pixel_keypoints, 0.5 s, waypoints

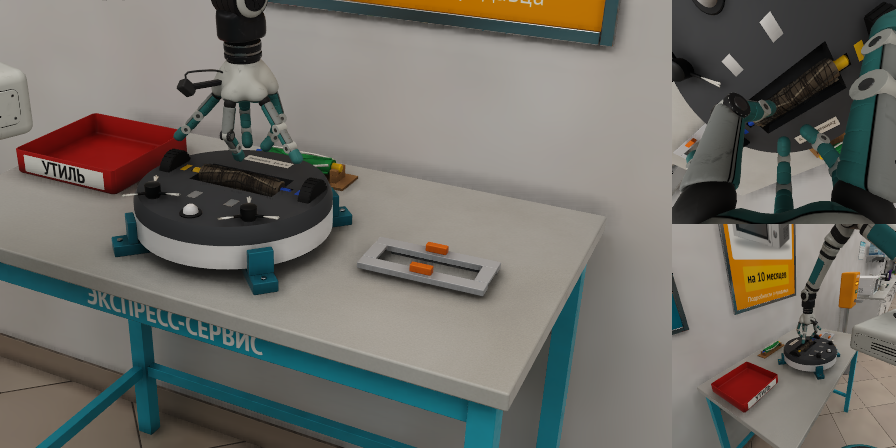R -144 -129 1536, 1 89 46, 46 -41 79, 42, tips 0 -29 147, 112 -36 130, 18 24 147, -17 23 147, -112 -36 130. Base. Camera 1561, 1 -90 -44

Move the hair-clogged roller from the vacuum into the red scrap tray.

R403280506396392506414376504t500500500i501500499m500500500r500500500l499500499 B500500500
